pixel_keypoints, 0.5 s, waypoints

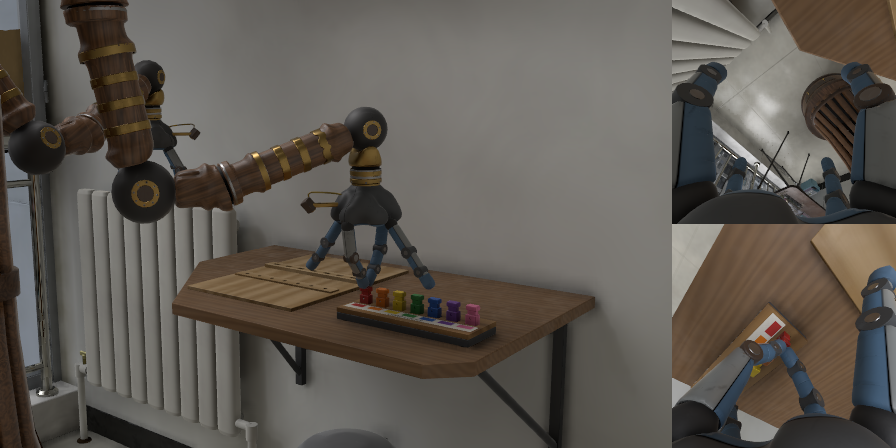R 58 102 1534, 1 98 17, 62 -15 77, 0, tips 0 -9 180, 136 0 166, 0 6 178, -138 0 165. L -456 -79 2001, 0 99 17, 88 8 -47, 195, tips 0 110 179, 110 0 179, 0 -110 179, -110 0 179. Camera 432, 0 -99 -17

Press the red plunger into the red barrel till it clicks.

R538482490533577489541574492t500504498i505500496m500497500r497500498 L316380500352455500286448500
